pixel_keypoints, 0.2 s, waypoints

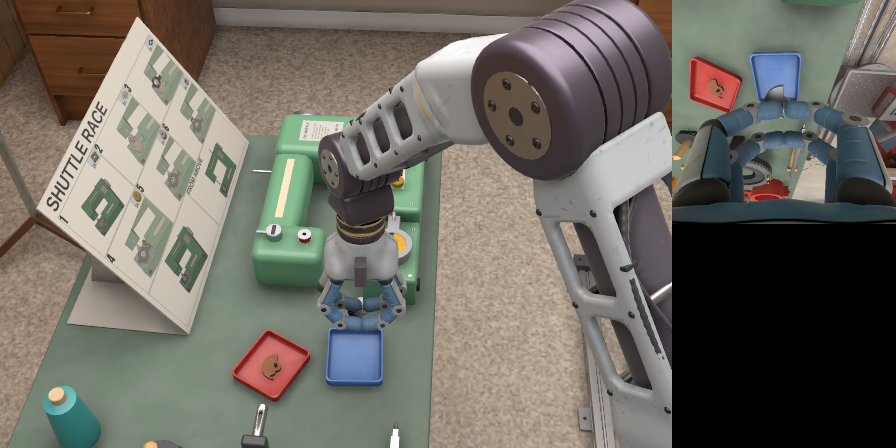R 35 128 1075, 3 80 59, 100 0 -5, 1, tips 19 -8 130, 18 8 130, -18 5 130, -18 -7 130. Base. Camera 999, -4 -66 -75

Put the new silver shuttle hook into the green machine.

R535486522529592521541593521t500503498i500495497m500495497r500505497 B500500500
